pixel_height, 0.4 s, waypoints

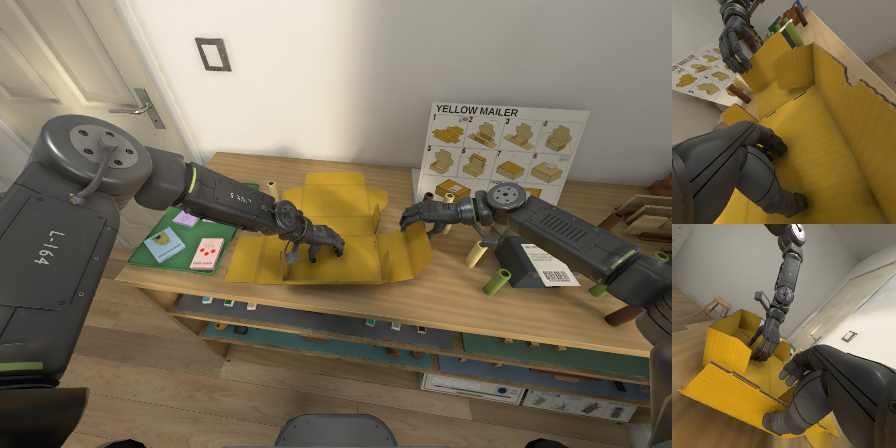R 191 488 400, -40 91 9, -89 -41 21, 43, tips 12 10 105, 18 66 105, 3 66 105, -10 67 102, -23 68 92. L -27 568 384, 1 100 1, -94 1 -34, 55, tips 12 -5 104, 18 -73 105, 4 -73 105, -10 -74 102, -23 -74 92. Base. Head 0 49. Camera 582, 0 75 66, 100 0 0

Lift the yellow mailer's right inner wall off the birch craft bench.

R387221135499500496496t501505500i500501501m500499500r500500500l500501500 L325257005499500500505t503500501i501501500m498490502r500500500l500499500 B501501500 E500499
